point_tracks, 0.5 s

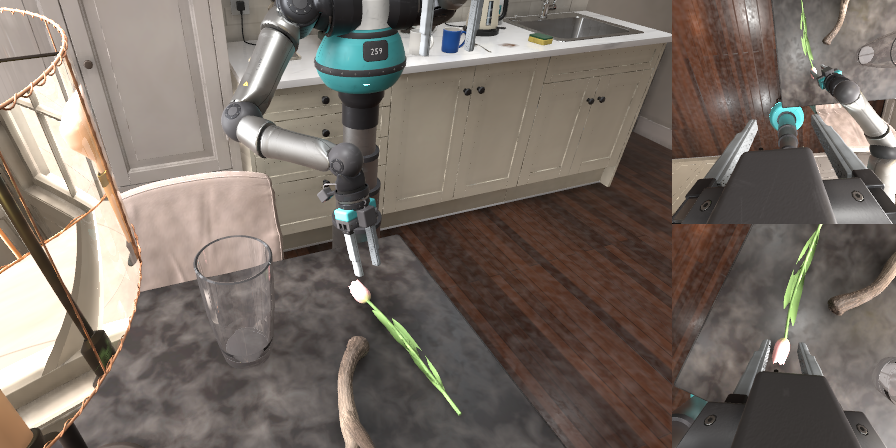R 66 86 987, 21 91 36, -74 39 -55, 40. L 198 -316 836, 0 81 58, -94 20 -28, 80. Camera 1513, 0 -81 -58
0: (355.3, 211.4, 0.943)
1: (376.3, 257.9, 1.003)
2: (355.9, 270.3, 0.970)
10: (456.8, -31.1, 0.766)
11: (421.5, 47.7, 0.822)
12: (470.7, 42.5, 0.850)

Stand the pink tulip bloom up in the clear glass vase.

0: (355.1, 227.0, 0.949)
1: (376.4, 272.5, 1.008)
2: (356.1, 285.3, 0.975)
10: (456.8, -31.1, 0.766)
11: (421.4, 47.7, 0.822)
12: (470.6, 42.6, 0.850)
